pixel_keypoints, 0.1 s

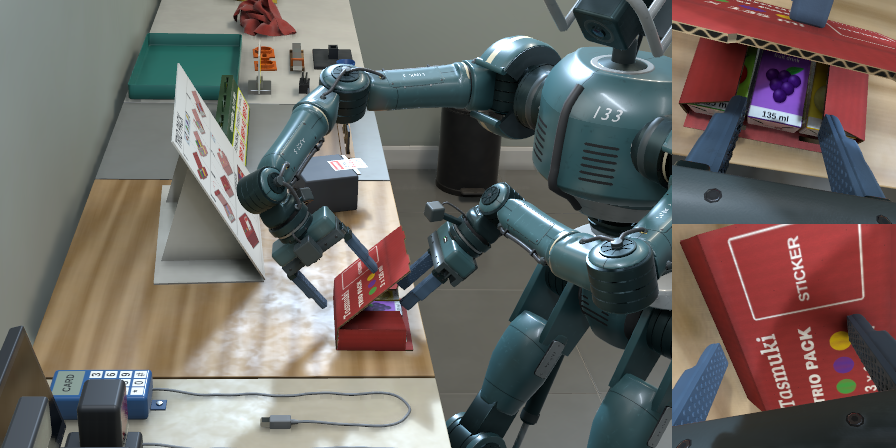R 15 94 1780, 62 70 35, 78 -57 -25, 92. L 115 108 1792, -71 65 29, -3 -43 90, 56. Base. Camera 932, 3 -90 -43

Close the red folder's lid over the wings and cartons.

R471506499483613500540565503 L638509495588579489591598507 B500500500
